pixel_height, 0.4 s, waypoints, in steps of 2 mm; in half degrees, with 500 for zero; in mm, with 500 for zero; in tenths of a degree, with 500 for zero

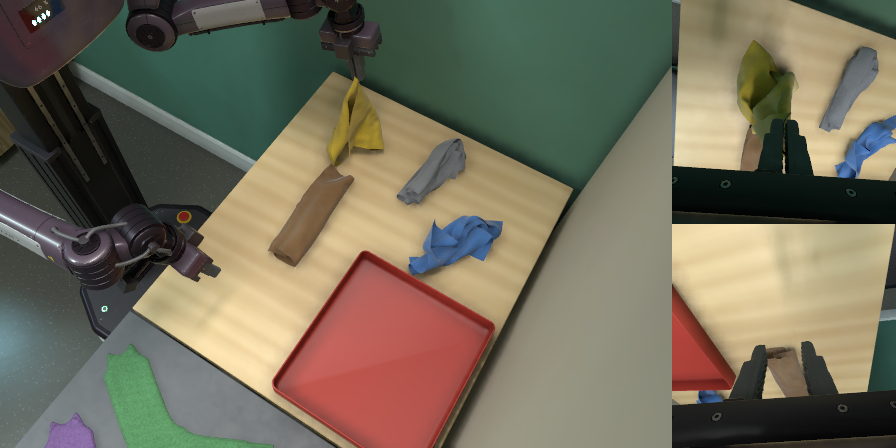R -219 1006 467, 32 93 17, -75 14 65, 33. L 65 928 869, 21 98 -6, 90 -21 -38, 2. Base. Camera 1957, 2 88 48, 100 -2 0

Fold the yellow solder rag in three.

R204263477509504491500 L359068525497502490498 B500500500
